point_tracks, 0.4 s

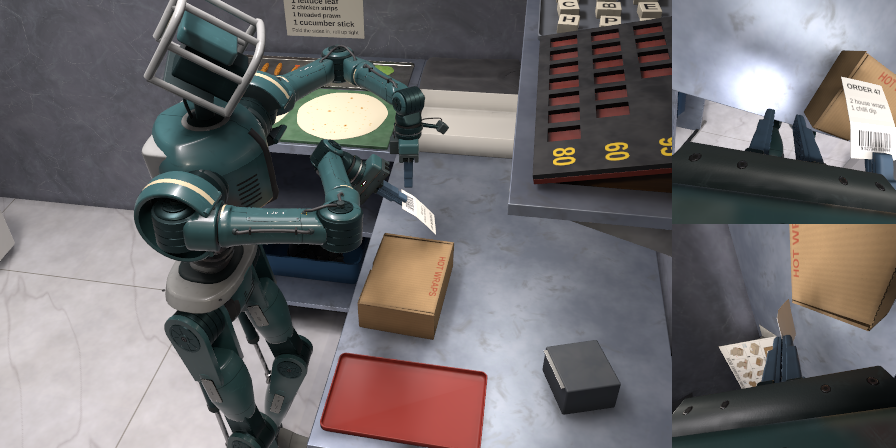R 153 -59 1733, 83 45 32, -55 63 54, 0. L 181 -112 1847, 5 86 51, -6 51 -86, 25. Base. Camera 2128, -6 -78 -62
0: (358.0, 173.5, 1.695)
1: (402.5, 195.0, 1.728)
2: (397.4, 200.5, 1.739)
10: (407.4, 134.5, 1.786)
11: (407.5, 182.7, 1.827)
12: (407.1, 174.4, 1.866)
base: (0.000, 0.000, 0.000)

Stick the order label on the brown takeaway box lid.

0: (357.9, 173.8, 1.694)
1: (402.5, 195.1, 1.726)
2: (397.3, 200.8, 1.737)
10: (407.3, 134.7, 1.784)
11: (407.4, 182.9, 1.826)
12: (407.0, 174.6, 1.865)
base: (-0.019, -0.008, -0.165)
